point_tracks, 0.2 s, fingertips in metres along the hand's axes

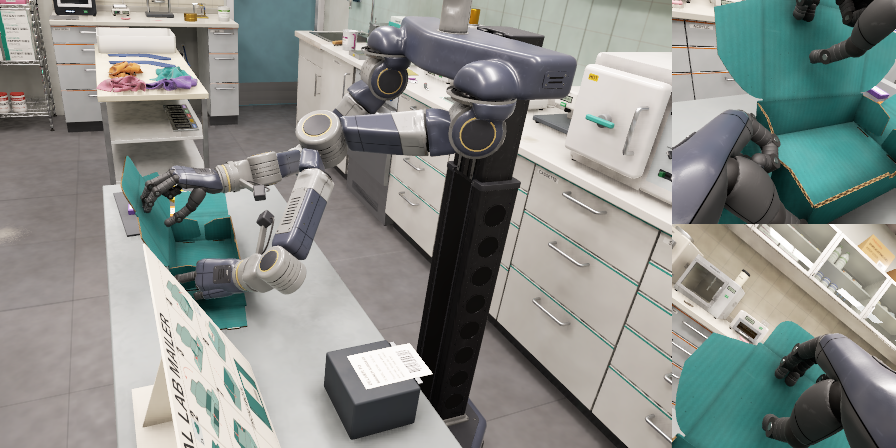R -355 -22 1097, -69 73 0, -56 -53 -63, 40, tips 15 19 125, 24 74 125, 7 74 125, -9 41 66, -22 39 60. L -250 107 1133, -21 23 95, 98 5 21, 88, tips 16 13 122, 21 -42 64, -4 -138 115, -10 -38 59, -23 -72 108. Base. Camera 1519, 7 -89 -46
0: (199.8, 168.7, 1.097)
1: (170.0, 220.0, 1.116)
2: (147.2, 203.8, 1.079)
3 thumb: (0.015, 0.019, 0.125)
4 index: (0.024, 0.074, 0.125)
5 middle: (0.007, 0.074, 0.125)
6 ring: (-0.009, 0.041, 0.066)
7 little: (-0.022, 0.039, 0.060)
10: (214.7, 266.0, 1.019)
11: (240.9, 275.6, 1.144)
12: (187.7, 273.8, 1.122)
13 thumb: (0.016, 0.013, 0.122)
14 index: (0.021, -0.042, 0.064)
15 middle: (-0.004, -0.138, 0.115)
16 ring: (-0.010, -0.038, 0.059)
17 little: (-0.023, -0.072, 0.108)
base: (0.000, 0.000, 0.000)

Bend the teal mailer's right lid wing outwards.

0: (208.7, 165.8, 1.099)
1: (178.9, 217.1, 1.118)
2: (156.3, 200.7, 1.080)
3 thumb: (0.015, 0.020, 0.125)
4 index: (0.023, 0.074, 0.125)
5 middle: (0.006, 0.076, 0.126)
6 ring: (-0.009, 0.040, 0.065)
7 little: (-0.021, 0.039, 0.060)
10: (215.1, 268.7, 1.022)
11: (238.1, 277.4, 1.145)
12: (192.5, 276.2, 1.127)
13 thumb: (0.013, 0.009, 0.123)
15 middle: (-0.001, -0.124, 0.123)
17 little: (-0.034, -0.078, 0.109)
